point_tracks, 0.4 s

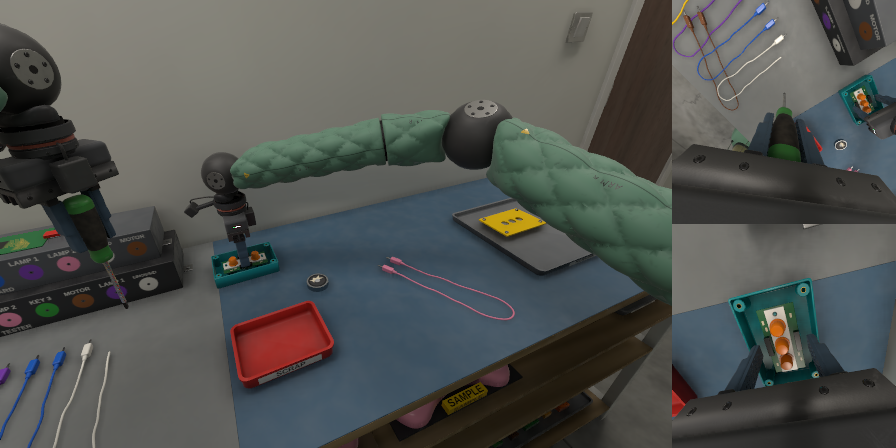R -229 72 762, 4 86 51, -39 -45 80, 62. L -342 16 434, 4 86 51, 42 -47 77, 29. Base. Camera 487, -4 -86 -51
0: (231.3, 209.2, 0.701)
1: (244.2, 261.7, 0.729)
2: (239.1, 243.9, 0.795)
10: (47.1, 150.7, 0.374)
11: (108.1, 226.3, 0.453)
12: (71.9, 244.0, 0.415)
base: (0.000, 0.000, 0.000)

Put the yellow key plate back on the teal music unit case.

0: (246.8, 187.2, 0.682)
1: (261.7, 247.3, 0.691)
2: (251.3, 221.1, 0.795)
10: (46.3, 150.2, 0.372)
11: (101.2, 229.2, 0.445)
12: (78.7, 240.2, 0.421)
base: (0.000, 0.000, -0.001)
